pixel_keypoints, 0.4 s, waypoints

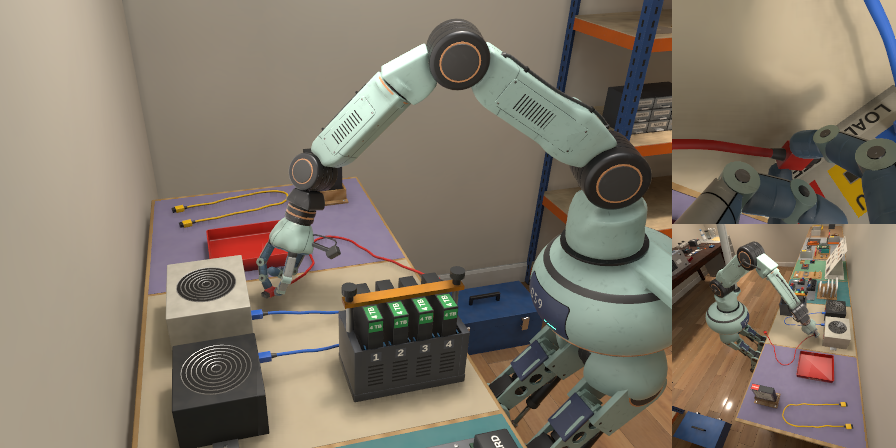R -121 131 1221, -31 93 22, -70 -6 -72, 25, tips 0 28 102, 13 6 142, -18 7 147. Base. Camera 757, -2 -87 -49

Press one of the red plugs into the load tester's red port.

R458511490443586494430583510t500500500i493500497m508499497 B500500500
